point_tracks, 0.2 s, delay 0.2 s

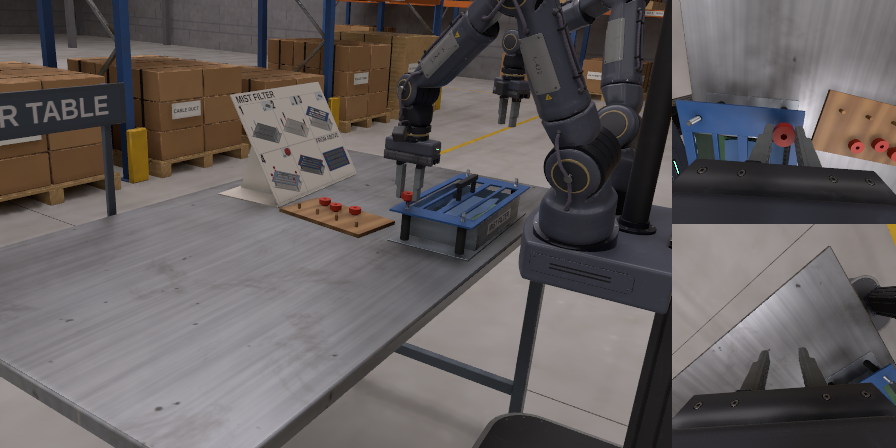R 496 -297 1834, -5 94 33, 39 32 -86, 39. L 156 -66 1369, -6 94 33, -85 -22 49, 28. Base. Camera 491, 5 -94 -33
0: (511.9, 78.4, 1.794)
1: (499.9, 118.7, 1.859)
2: (512.6, 122.4, 1.808)
10: (412.5, 137.9, 1.330)
11: (397.3, 190.5, 1.381)
12: (417.2, 194.8, 1.358)
base: (0.000, 0.000, 0.000)

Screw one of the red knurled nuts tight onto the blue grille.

0: (511.8, 78.4, 1.794)
1: (499.8, 118.8, 1.859)
2: (512.5, 122.4, 1.808)
10: (412.1, 139.9, 1.331)
11: (402.5, 193.6, 1.375)
12: (411.1, 195.5, 1.365)
